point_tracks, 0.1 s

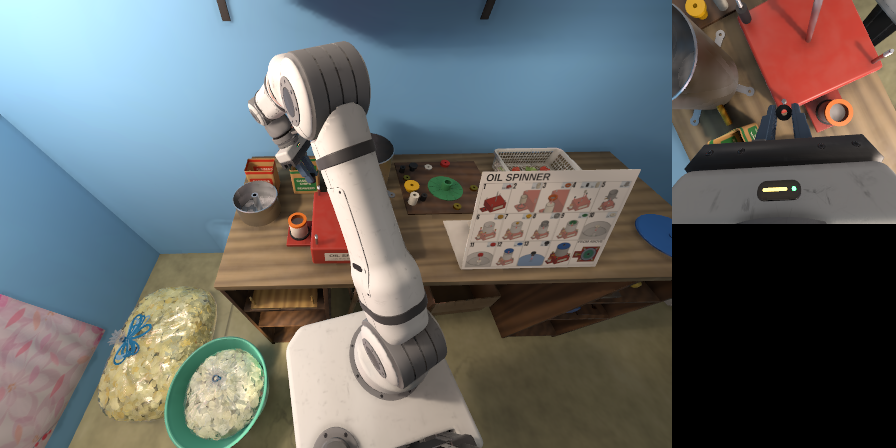R -77 -150 754, 46 65 60, -34 75 -56, 21. Base. Camera 689, 0 -60 -80
0: (288.3, 141.7, 0.682)
1: (312.9, 170.7, 0.765)
2: (307.7, 179.1, 0.742)
base: (0.000, 0.000, 0.000)

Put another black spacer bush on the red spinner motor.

0: (289.2, 142.2, 0.682)
1: (313.3, 171.7, 0.764)
2: (309.0, 178.9, 0.744)
